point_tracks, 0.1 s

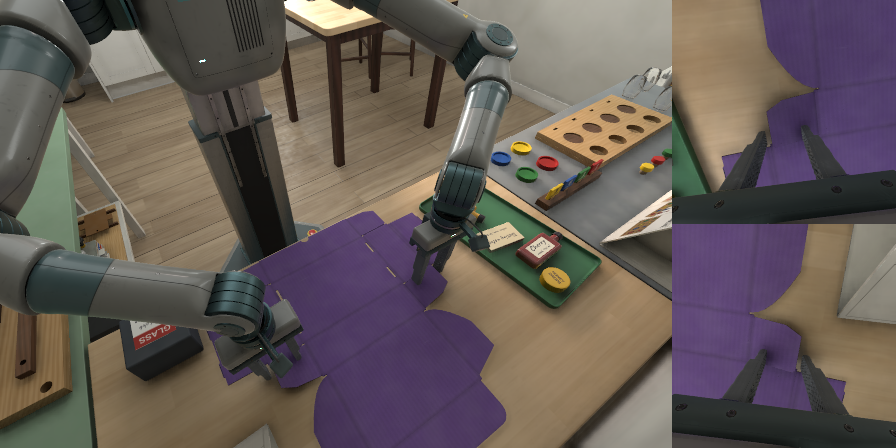R -107 270 642, 11 63 77, -84 47 -27, 55. L 213 111 762, -1 69 73, -85 37 -37, 56. Base. Camera 674, -5 -66 -75
0: (263.0, 339.2, 0.550)
1: (296.7, 350.5, 0.652)
2: (262.6, 372.8, 0.632)
10: (439.5, 236.8, 0.675)
11: (414.5, 278.0, 0.748)
12: (439.0, 264.1, 0.776)
base: (0.000, 0.000, 0.000)

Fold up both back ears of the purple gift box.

0: (268.6, 336.0, 0.555)
1: (301.3, 347.8, 0.657)
2: (267.6, 369.9, 0.637)
10: (435.5, 239.3, 0.673)
11: (410.9, 280.4, 0.746)
12: (435.6, 266.3, 0.774)
base: (0.000, 0.000, -0.001)
